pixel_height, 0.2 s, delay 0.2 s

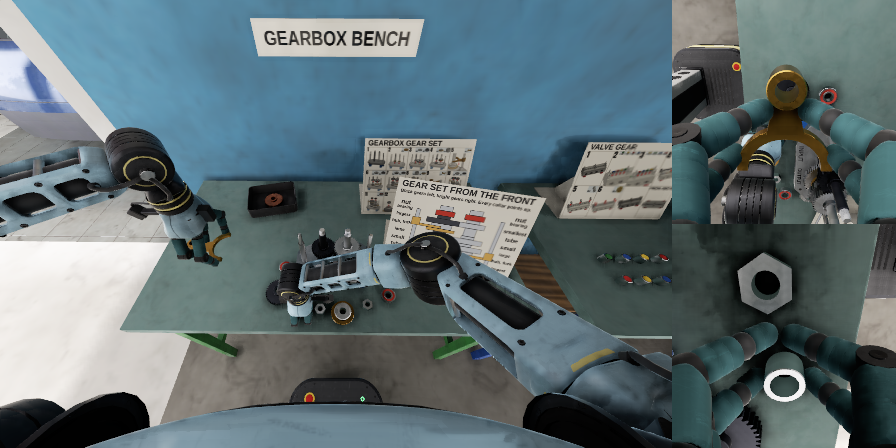R -97 710 218, 0 100 0, -1 0 -100, 1, tips 19 -11 128, 19 6 126, -19 20 131, -19 -20 131. L -269 408 263, 0 100 0, 0 0 100, 15, tips 19 16 129, 19 -15 128, -19 -37 131, -19 38 131. Base. Head 0 52. Camera 728, 0 78 62, 100 0 0

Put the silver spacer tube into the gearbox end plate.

R305297096500500500499t500501499i500499499m500485495r500515494 L210245320500500500485t500497499i500504499m500523495r500478496 B500500500
